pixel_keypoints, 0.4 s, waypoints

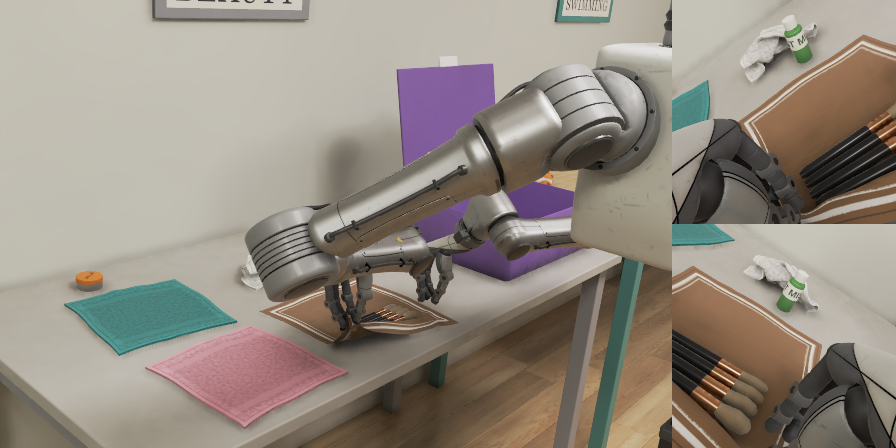R 194 148 1579, -10 97 23, -70 -23 67, 11, tips 16 36 134, 25 63 138, 6 64 135, -12 64 131. L 35 178 1438, 10 96 26, 70 12 -70, 0, tips 19 -49 132, 26 -59 136, 6 -58 134, -11 -54 132. Base. Camera 667, 7 -95 -31

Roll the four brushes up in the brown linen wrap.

R607532493603618497588606500t499496501i499506497m500506500r500505500 L511549500t502481491i496515494m500506497r500500500 B500500500
